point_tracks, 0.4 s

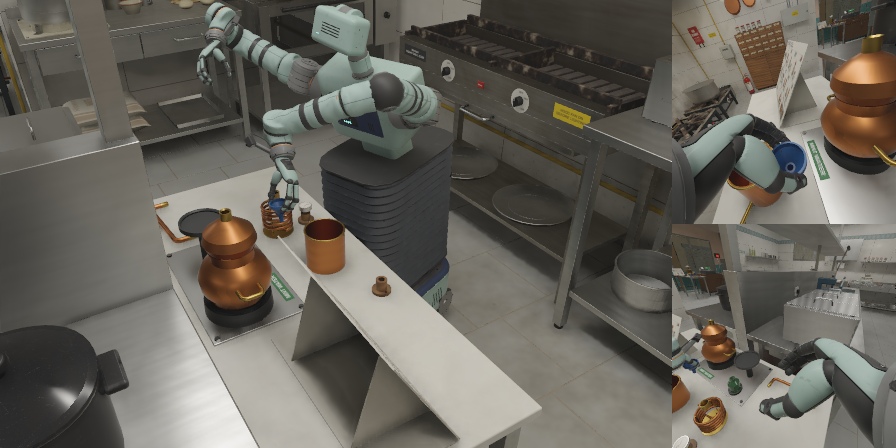R -329 -413 1675, 44 90 -4, -78 36 -51, 46, tips 13 10 105, 18 69 105, 3 68 105. L -143 -49 1474, -32 93 18, -70 -36 61, 39, tips 12 -12 104, 18 -64 105, 4 -63 105. Base. Camera 927, -3 -84 -54
0: (199.7, 39.2, 1.680)
1: (228.4, 74.0, 1.692)
2: (207.8, 79.6, 1.658)
3: (0.013, 0.010, 0.105)
4: (0.018, 0.069, 0.105)
5: (0.003, 0.068, 0.105)
10: (292.2, 157.2, 1.451)
11: (269.9, 199.1, 1.492)
12: (285.1, 207.3, 1.455)
13: (0.012, -0.012, 0.104)
14: (0.018, -0.064, 0.105)
15: (0.004, -0.063, 0.105)
base: (0.000, 0.000, 0.000)

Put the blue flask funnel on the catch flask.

0: (199.7, 39.2, 1.680)
1: (228.5, 74.0, 1.692)
2: (207.7, 79.6, 1.658)
10: (263.4, 154.0, 1.486)
11: (242.8, 193.8, 1.531)
12: (250.7, 200.8, 1.499)
13: (0.013, -0.029, 0.101)
14: (0.018, -0.052, 0.103)
15: (0.004, -0.059, 0.104)
